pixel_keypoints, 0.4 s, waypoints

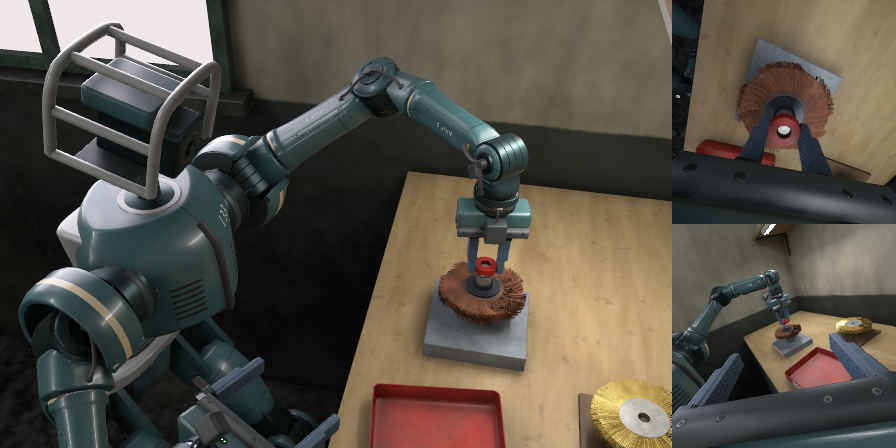R -52 200 851, 66 -41 63, 75 44 -50, 110. L 249 68 1225, 1 80 60, 100 3 -5, 35. Base. Camera 1800, -2 -80 -60

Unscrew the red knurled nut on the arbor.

R375850500 L656471499653558502642560498 B500500500
